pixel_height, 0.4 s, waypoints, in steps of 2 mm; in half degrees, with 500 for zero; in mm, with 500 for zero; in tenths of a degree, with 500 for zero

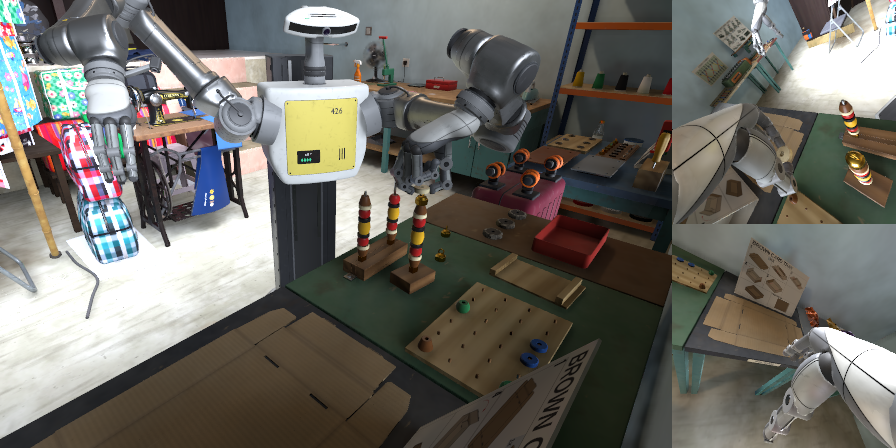R -375 227 695, 0 100 0, 34 0 -94, 104, tips 9 -10 133, 25 112 135, 7 113 135, -11 113 131. L 155 255 644, 0 100 -2, 99 0 16, 12, tips 16 -31 122, 18 -72 124, 7 -47 76, -11 -45 67. Base. Camera 1305, 1 44 90, 100 -1 0

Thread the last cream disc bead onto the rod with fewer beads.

R129163539500500500500t500500500i500500500 L409162537502507501496t500497499i500503499m500500501r500500500 B500500500
